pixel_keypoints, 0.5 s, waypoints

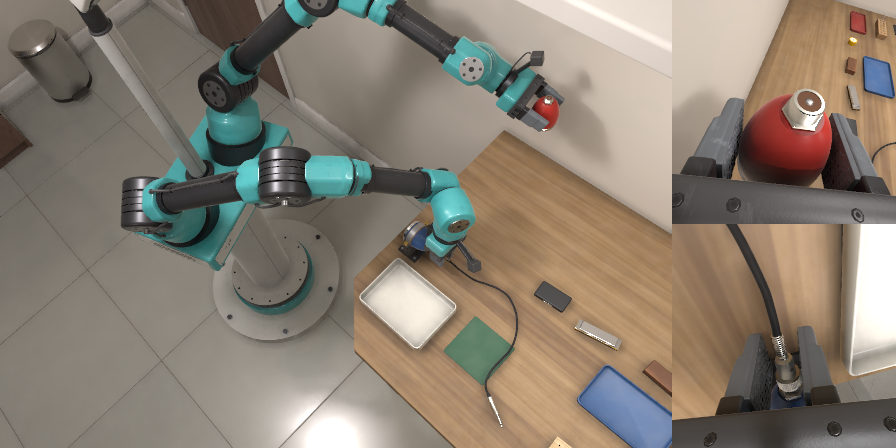R 263 77 1443, 1 55 84, -73 58 -37, 24. L 465 -244 1268, 80 60 -6, -59 76 -28, 60. Camera 1396, -16 -46 -87

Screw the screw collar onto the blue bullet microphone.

R588543495608534490598554508 L665285500701349501717316499
